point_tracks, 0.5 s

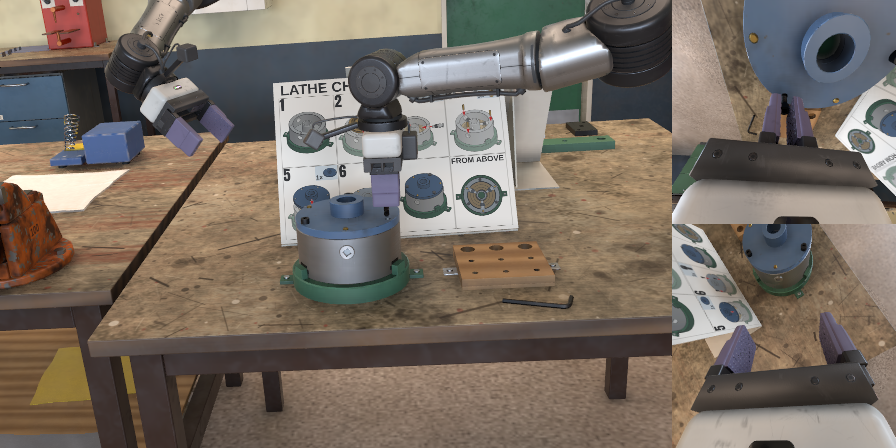R -207 -141 1230, 72 69 -8, -42 34 -84, 80. L 74 -41 1122, 7 94 34, 12 -35 93, 11. Base. Camera 499, -7 -94 -34
0: (154.6, 84.8, 1.240)
1: (223.6, 128.0, 1.272)
2: (188.4, 143.0, 1.188)
10: (381.2, 114.3, 1.082)
11: (386.1, 191.7, 1.137)
12: (384.8, 198.3, 1.108)
base: (0.000, 0.000, 0.000)

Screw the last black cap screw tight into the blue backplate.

0: (154.5, 84.7, 1.240)
1: (223.5, 127.8, 1.272)
2: (188.4, 142.8, 1.188)
10: (382.1, 119.9, 1.085)
11: (386.8, 197.9, 1.135)
12: (386.0, 202.3, 1.116)
